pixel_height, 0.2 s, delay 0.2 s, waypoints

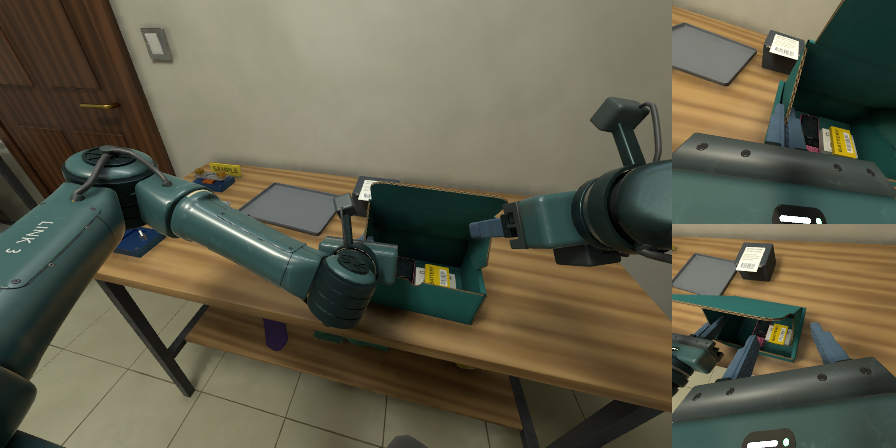R 228 204 282, -4 65 75, 99 -8 12, 72. L 55 307 372, 23 41 88, 97 -3 -24, 2. Base. Camera 414, 0 58 81, 100 0 0

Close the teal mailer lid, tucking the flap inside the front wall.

R530180270482454490500 L365242106500499500501 B500500500
